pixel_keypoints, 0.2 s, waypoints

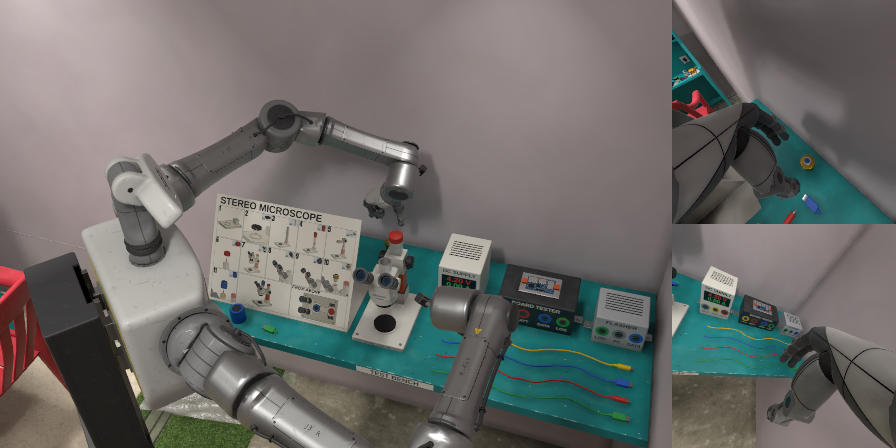R 291 252 1377, 6 78 62, 78 -43 46, 69, tips 12 8 134, 26 94 136, 7 94 135, -11 44 71. L 149 -21 1930, 30 62 72, 75 31 -58, 62, tips 12 -12 134, 25 -89 136, 7 -90 136, -11 -44 72. Base. Camera 1362, -7 -78 -62

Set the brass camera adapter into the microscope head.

R649624499628706499661670501t500500500i500501500m500501500r500500500 L545461540565513536543493540t500500500i500500500m500500500r500500500 B500500500
